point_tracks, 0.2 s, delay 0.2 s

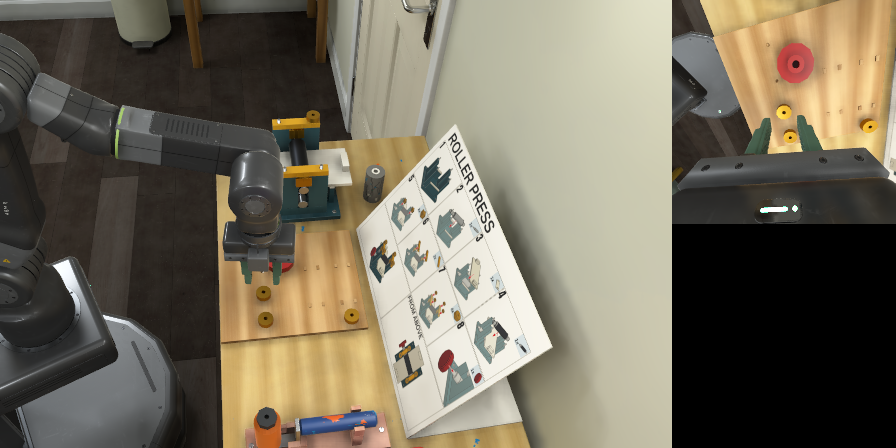R -126 89 1036, -6 63 78, 100 3 4, 37. Base. Camera 937, 5 -63 -77
0: (258.4, 231.9, 0.943)
1: (244.8, 274.6, 1.035)
2: (278.0, 275.6, 1.038)
base: (0.000, 0.000, 0.000)

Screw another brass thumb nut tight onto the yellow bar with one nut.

0: (259.1, 238.1, 0.955)
1: (245.6, 279.9, 1.047)
2: (278.4, 280.8, 1.050)
